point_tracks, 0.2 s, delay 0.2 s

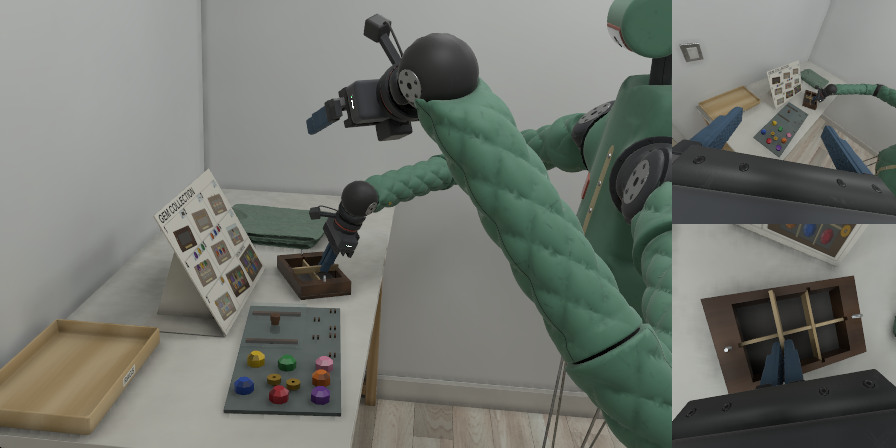R -29 105 1985, -41 79 45, -29 -58 76, 4. L 25 -137 1056, -42 13 90, 89 -14 44, 110. Base. Camera 758, 3 -95 -30
0: (343.3, 226.9, 1.932)
1: (324.7, 267.6, 1.976)
2: (322.1, 261.7, 1.995)
10: (397.8, 95.3, 0.948)
11: (395.3, 116.6, 1.084)
12: (309.8, 124.3, 1.028)
base: (0.000, 0.000, 0.000)

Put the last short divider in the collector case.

0: (343.3, 227.3, 1.931)
1: (324.9, 268.2, 1.975)
2: (322.7, 263.4, 1.991)
